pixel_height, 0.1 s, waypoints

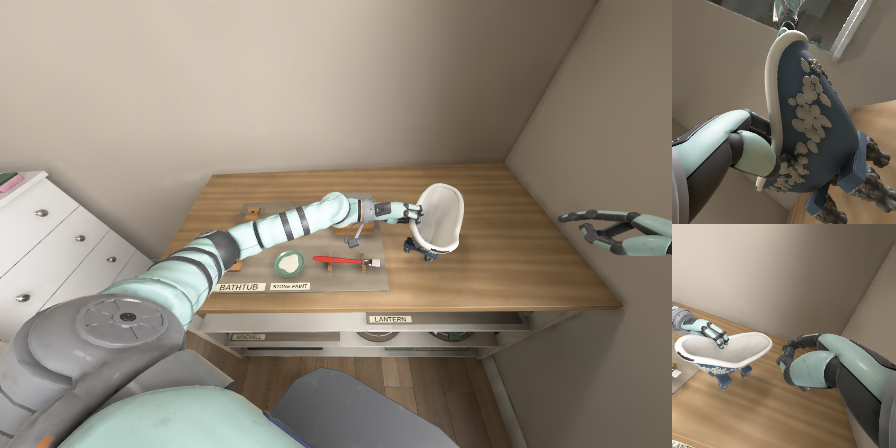R 357 307 196, -46 85 24, 17 -18 97, 0, tips 28 65 79, 24 92 102, 5 34 54. L 172 446 388, 75 65 14, -66 72 19, 2, tips 9 -39 102, 19 -50 104, 2 -55 105. Base. Head 27 42. Camera 580, -5 75 66, 100 6 0

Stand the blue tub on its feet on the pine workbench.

R580249273500500500500t500500500i500499500m500500500 L408221123492500492498t511477488i499510496m501515492 B500501499 E495501
